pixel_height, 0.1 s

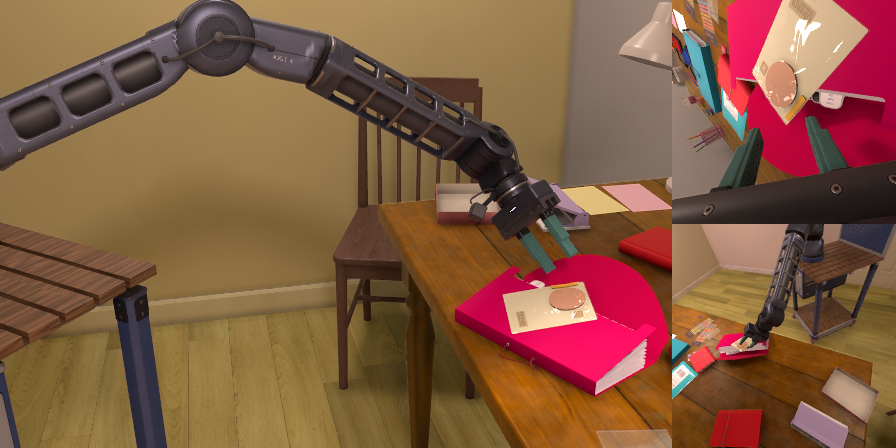R 351 582 1236, 49 69 -54, -46 73 51, 47. Camera 689, -1 38 92, 100 4 0

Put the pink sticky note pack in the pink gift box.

R567270088501507501500
